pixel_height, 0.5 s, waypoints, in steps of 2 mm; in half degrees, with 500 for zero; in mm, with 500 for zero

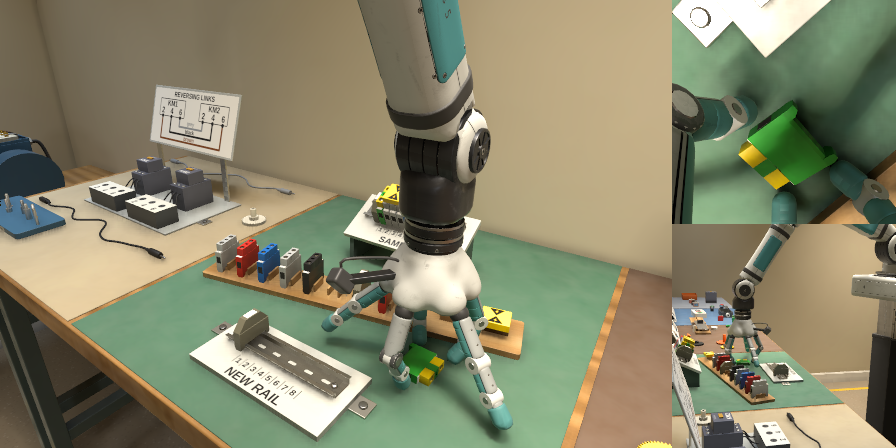R 98 354 412, 0 100 0, 66 0 75, 64, tips 0 -40 147, 112 -36 130, 24 33 147, -23 32 147, -108 -35 134. Camera 1220, 0 41 91, 100 1 0

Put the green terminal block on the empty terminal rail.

R422351437500501500501t500500500i500500500m500499500r500500500l495499495
